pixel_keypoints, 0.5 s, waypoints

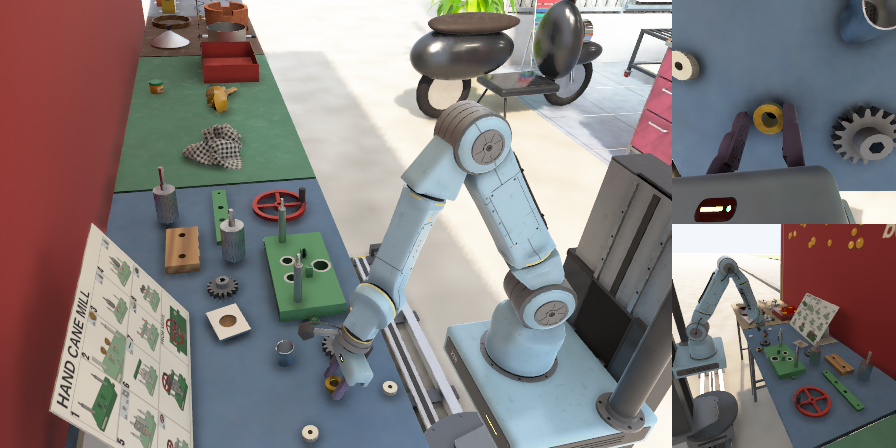R -9 292 1027, -43 80 40, -31 -56 77, 39. Base. Camera 1650, 5 -82 -57

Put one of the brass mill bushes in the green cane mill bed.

R522656500498736507491710494
